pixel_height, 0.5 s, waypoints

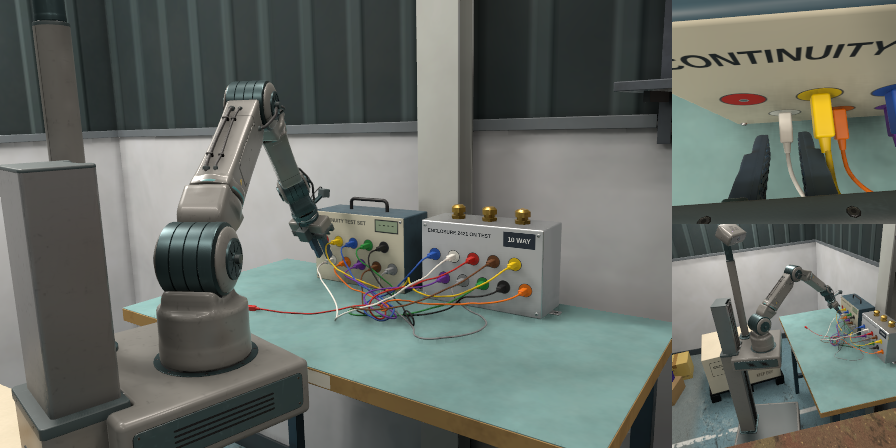R -47 362 1550, 30 87 39, 79 0 -61, 23. Base. Camera 450, -1 18 98, 100 4 0

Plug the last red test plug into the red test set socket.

R308236145501458500501 B500500500
